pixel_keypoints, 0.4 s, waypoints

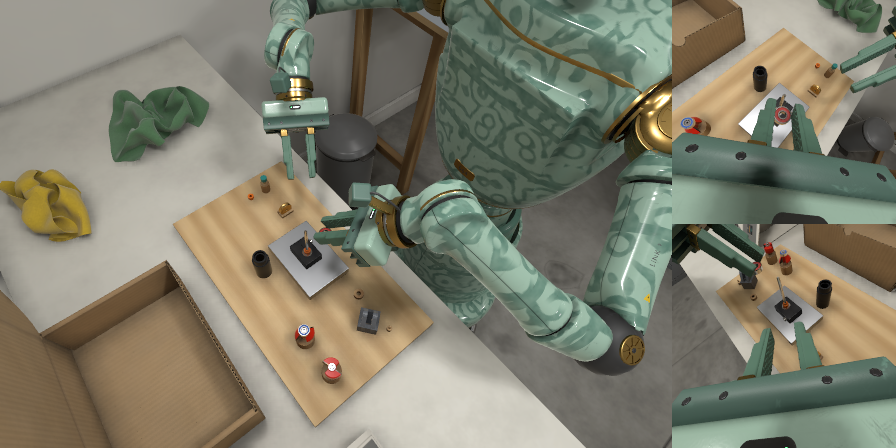R -61 -91 709, 9 99 6, -99 9 -8, 26. L -15 10 635, -73 8 67, 36 -79 49, 21. Base. Camera 697, 2 -52 -85

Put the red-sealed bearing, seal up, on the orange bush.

R458318500 L531489514476487510468513515
